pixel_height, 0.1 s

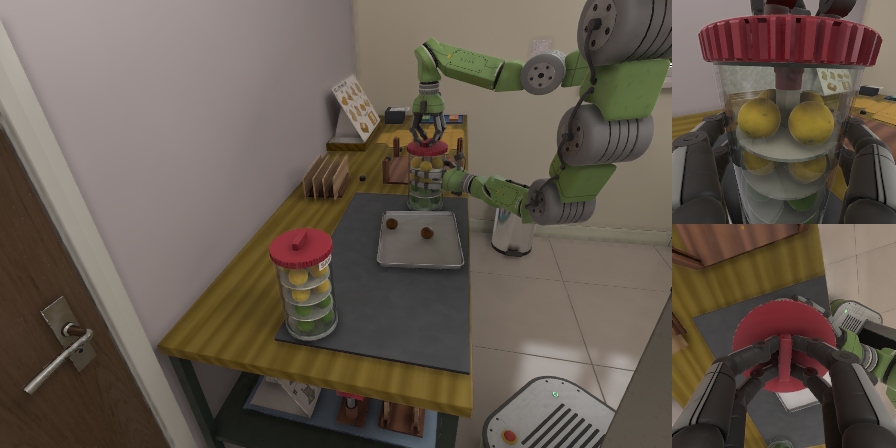R 263 390 1177, 1 100 0, 85 -1 -53, 6, tips 19 -9 145, 18 13 145, -18 11 146, -18 -12 145. L 265 492 1171, -61 3 79, 79 0 61, 113, tips 19 66 148, 18 -62 148, -18 -62 148, -18 65 147. Base. Camera 632, -4 50 87, 100 8 0

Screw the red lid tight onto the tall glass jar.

R426141241500554500494t500530480i499455466m499455464r499541472 L426170140500500500485t500467503i500562492m500562492r500436493 B500500500
